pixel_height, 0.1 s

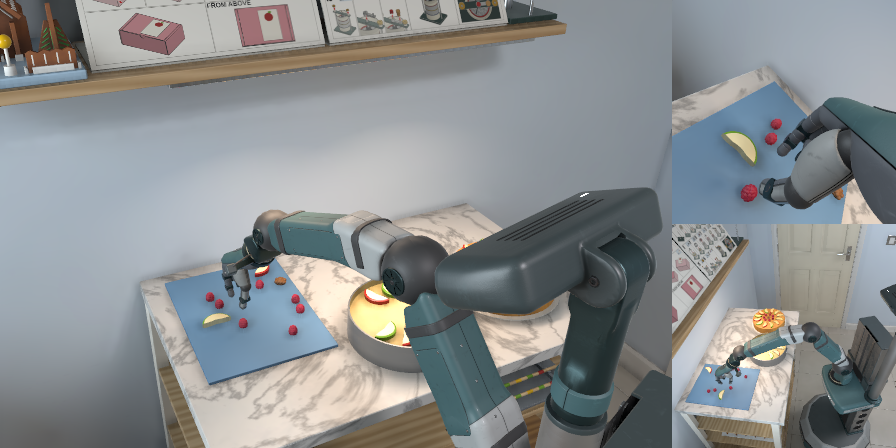R -192 820 1128, -5 100 -3, -58 -1 81, 19, tips 15 23 124, 15 70 126, 6 44 74. Base. Camera 894, 1 50 87, 100 -1 0

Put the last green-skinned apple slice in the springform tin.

R215299066502492499501t500500500i500499500m500500500 B500500500
